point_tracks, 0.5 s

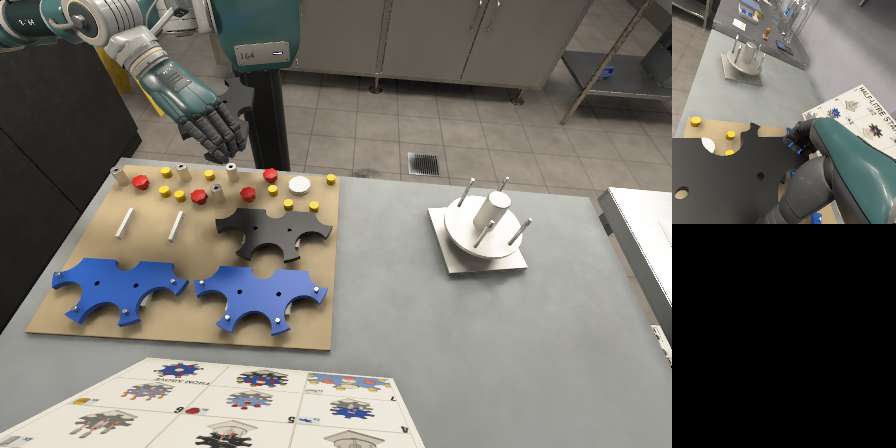R -209 -151 588, 11 57 81, 83 41 -39, 96, tips 24 -25 117, 21 92 124, 3 87 127, -15 92 122, -29 111 97. Base. Camera 611, 4 -59 -81
0: (185.2, 74.7, 0.490)
1: (195.8, 128.3, 0.611)
2: (240.7, 148.3, 0.565)
3: (0.024, -0.025, 0.117)
4: (0.021, 0.092, 0.124)
5: (0.003, 0.087, 0.127)
6: (-0.015, 0.092, 0.122)
7: (-0.029, 0.111, 0.097)
base: (0.000, 0.000, 0.000)

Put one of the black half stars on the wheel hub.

0: (185.0, 74.4, 0.489)
1: (197.8, 128.8, 0.608)
2: (238.1, 146.9, 0.567)
3: (0.014, -0.007, 0.123)
4: (0.027, 0.069, 0.123)
5: (0.004, 0.072, 0.125)
6: (-0.018, 0.070, 0.120)
7: (-0.028, 0.112, 0.097)
base: (0.054, 0.123, -0.019)
